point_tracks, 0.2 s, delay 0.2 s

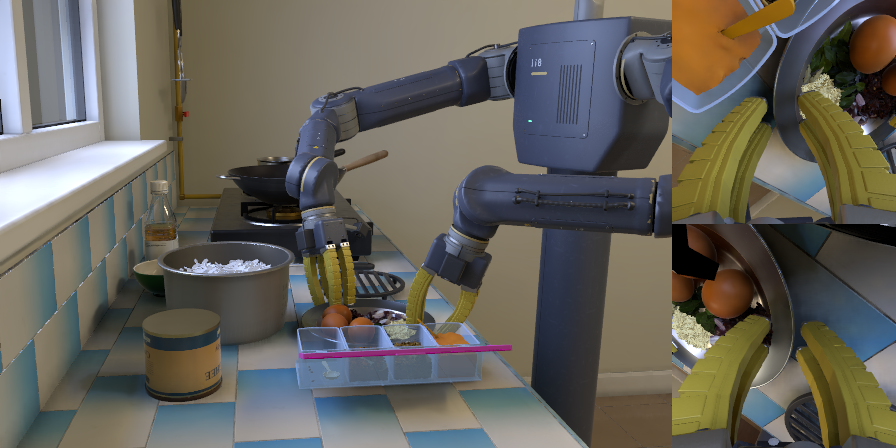R -2 148 1173, 18 98 -9, -52 17 84, 29. L 151 172 1053, -33 89 31, -87 -41 27, 28. Camera 397, 1 -98 -20
0: (322.5, 239.7, 1.185)
1: (341.1, 303.2, 1.153)
2: (327.3, 305.1, 1.194)
10: (455.1, 264.1, 1.016)
11: (413.6, 321.4, 1.059)
12: (440.5, 334.9, 1.046)

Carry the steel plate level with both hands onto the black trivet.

0: (323.6, 241.9, 1.183)
1: (337.9, 306.1, 1.164)
2: (332.2, 306.8, 1.181)
10: (453.2, 265.8, 1.018)
11: (419.7, 326.8, 1.057)
12: (430.7, 332.4, 1.052)
